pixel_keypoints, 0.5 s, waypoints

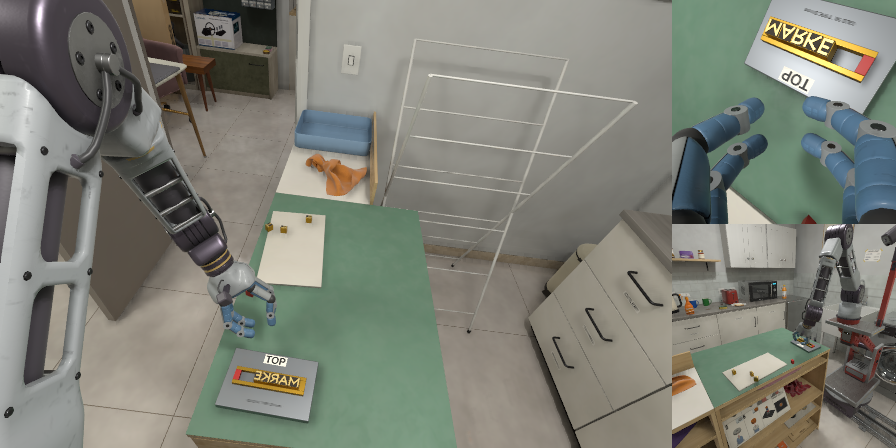R -165 209 688, 42 82 39, -88 48 -6, 31, tips 18 -24 147, 18 24 146, -18 23 147, -18 -24 147. Base. Camera 730, 10 -73 -68

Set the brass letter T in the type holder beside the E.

R408540556433607548411604578t500500500i500500500m500499500r500500500
